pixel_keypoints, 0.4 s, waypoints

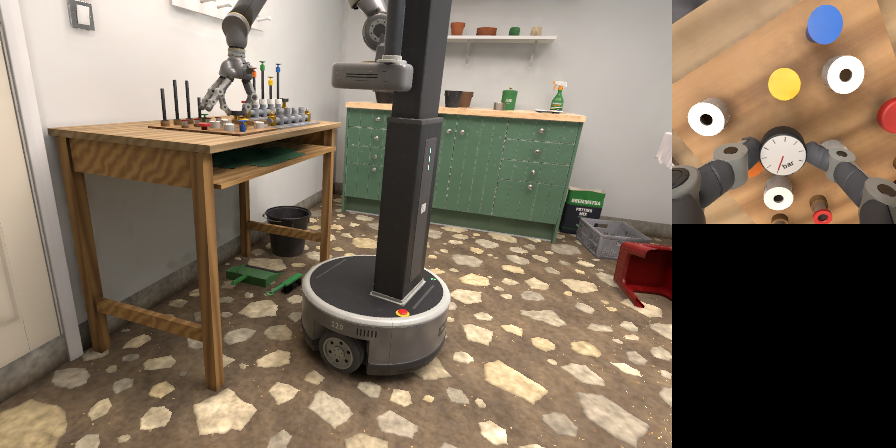R -360 -412 1442, -8 95 30, -78 12 -61, 36, tips 0 -32 175, 30 113 166, 0 28 177, -30 113 166. Base. Camera 999, 5 -95 -32

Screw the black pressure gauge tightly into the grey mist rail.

R409262520412314519407314517t500518494i500487508m500473490r500487508 B500500500
